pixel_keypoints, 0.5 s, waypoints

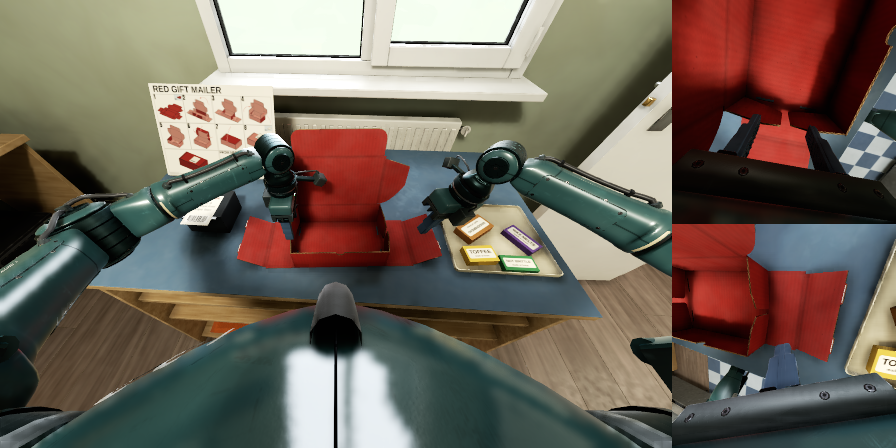R 213 10 541, -32 55 77, 90 -7 43, 0. L -118 0 588, 0 64 76, 1 76 -64, 63. Base. Head 0 50. Camera 533, 0 -64 -76

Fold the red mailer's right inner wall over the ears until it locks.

R642466620606501624612502614 L447453513453525506456484514 B500500500 E499500
